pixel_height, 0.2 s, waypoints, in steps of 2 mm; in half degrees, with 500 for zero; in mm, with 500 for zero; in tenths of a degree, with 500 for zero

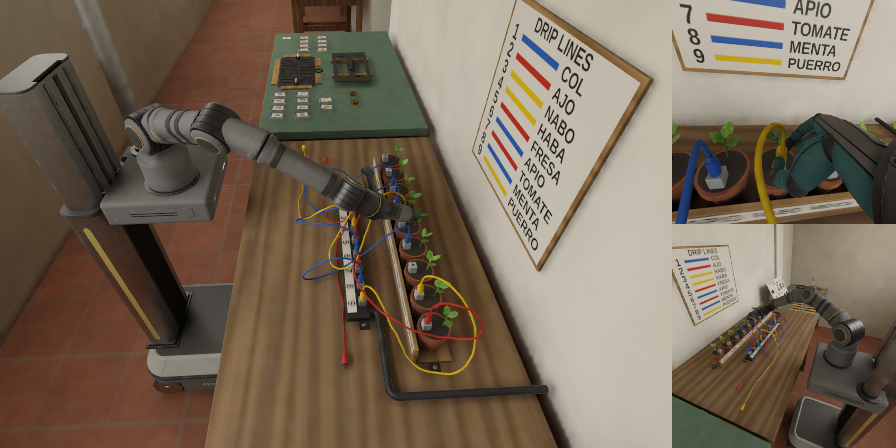R 176 683 727, 28 77 57, 91 -1 -42, 3, tips 15 28 90, 15 49 91, 5 38 53. Base. Camera 1613, 0 70 71, 100 0 0

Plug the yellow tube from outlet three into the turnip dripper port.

R404214467500500500497t500506498i501494497m500499501 B500500500
